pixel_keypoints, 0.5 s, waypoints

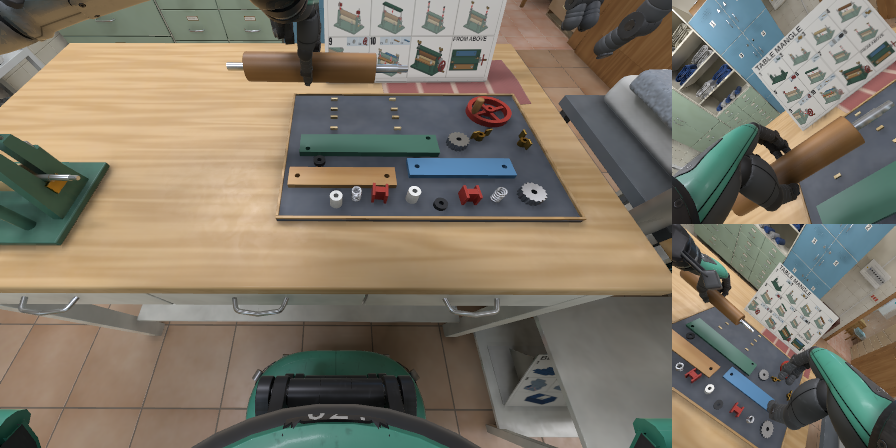R 238 -178 223, 0 49 87, -9 -87 49, 34, tips 20 24 124, 21 73 126, 4 73 126, -15 134 108, -39 124 85. L -46 -270 418, -1 33 95, -2 95 -33, 37, tips 14 -18 124, 25 -70 126, 6 -70 125, -10 -41 57, -22 -41 52. Base. Head 0 46. Camera 380, 0 -50 -86

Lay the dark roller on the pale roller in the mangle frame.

R915048496780223503747185493t500500501i501500500m500500500r500499500 L341093286386241344392211343t505462487i497520494m499516494r499499499l500500499 B500500500
